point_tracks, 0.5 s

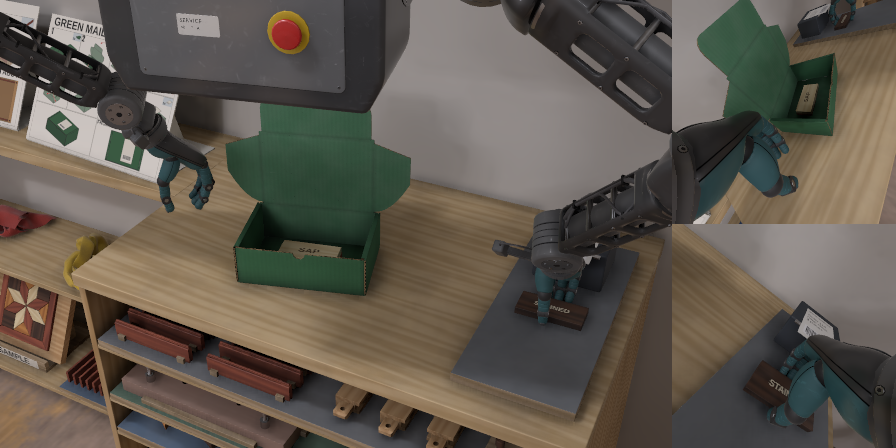R 349 132 1382, 2 84 55, 43 -50 75, 51, tips 15 12 125, 21 76 126, 4 78 126, -12 77 122. L -268 -37 1485, -11 88 47, -86 15 -48, 36, tips 15 -21 124, 21 -72 125, 4 -72 125, -12 -74 122. Base. Camera 897, -2 -84 -54
0: (556.7, 243.1, 1.316)
1: (542.2, 315.7, 1.355)
2: (552.4, 291.2, 1.408)
3: (0.015, 0.012, 0.125)
4: (0.021, 0.076, 0.126)
5: (0.004, 0.078, 0.126)
6: (-0.012, 0.077, 0.122)
10: (185.1, 139.2, 1.429)
11: (168.0, 204.1, 1.471)
12: (198.2, 199.8, 1.499)
13: (0.015, -0.021, 0.124)
14: (0.021, -0.072, 0.125)
15: (0.004, -0.072, 0.125)
16: (-0.012, -0.074, 0.122)
base: (0.000, 0.000, 0.000)

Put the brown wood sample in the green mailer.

0: (555.8, 245.9, 1.317)
1: (542.8, 315.1, 1.363)
2: (550.2, 297.5, 1.401)
3: (0.016, 0.030, 0.122)
4: (0.021, 0.067, 0.124)
5: (0.004, 0.071, 0.125)
6: (-0.012, 0.071, 0.121)
10: (184.7, 139.2, 1.429)
11: (167.5, 204.1, 1.471)
12: (197.8, 199.8, 1.498)
14: (0.021, -0.073, 0.125)
15: (0.004, -0.073, 0.125)
